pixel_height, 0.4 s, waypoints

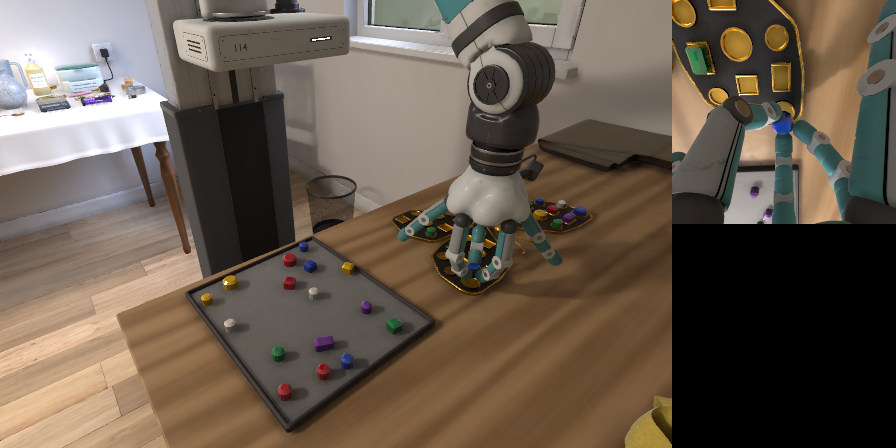R 190 345 454, 0 100 0, -31 0 -95, 19, tips 0 -17 147, 105 -34 136, 10 13 147, -11 15 147, -107 -35 134. Camera 385, -1 52 86, 100 2 0

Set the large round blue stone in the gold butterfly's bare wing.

R473266035500500500496t500501499i504499496m499498499r501499499l500500500
